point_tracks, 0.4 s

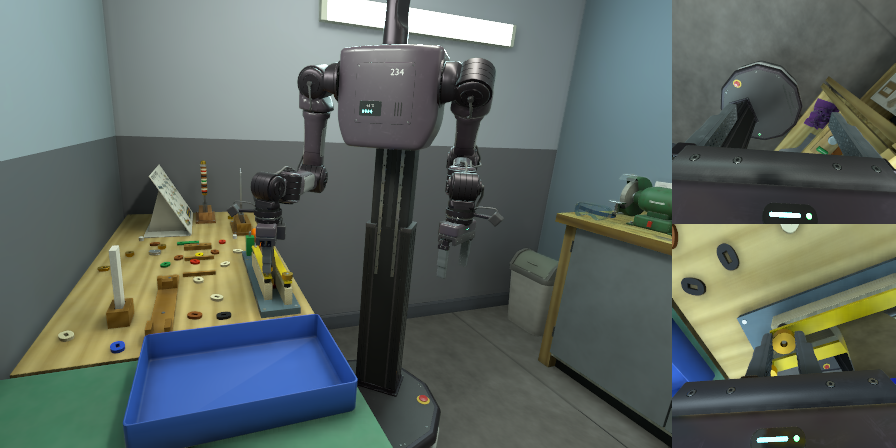R -178 109 981, -6 96 26, -7 -26 96, 25. L 300 110 971, -5 96 26, -68 16 -72, 110. Base. Camera 1252, 5 -97 -26
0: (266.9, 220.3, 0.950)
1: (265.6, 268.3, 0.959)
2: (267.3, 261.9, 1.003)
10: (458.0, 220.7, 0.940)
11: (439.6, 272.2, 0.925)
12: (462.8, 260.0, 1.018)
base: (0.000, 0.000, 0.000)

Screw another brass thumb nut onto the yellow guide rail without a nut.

0: (266.7, 221.9, 0.951)
1: (265.9, 268.0, 0.972)
2: (266.7, 265.1, 0.991)
10: (457.9, 220.6, 0.941)
11: (439.5, 272.1, 0.925)
12: (462.7, 260.0, 1.018)
